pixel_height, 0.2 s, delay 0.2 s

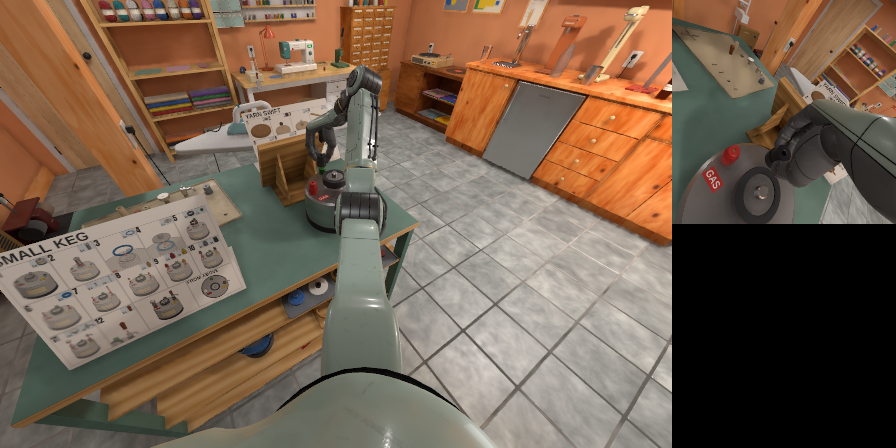R -49 389 712, -3 100 2, -84 -3 54, 20, tips 19 35 148, 31 75 150, 8 73 150, -13 51 67. Base. Head 21 45. Camera 637, 0 71 71, 100 0 0

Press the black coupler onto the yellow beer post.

R346152247500517499485t502513497i499493498m500495498r500499500 B500500500
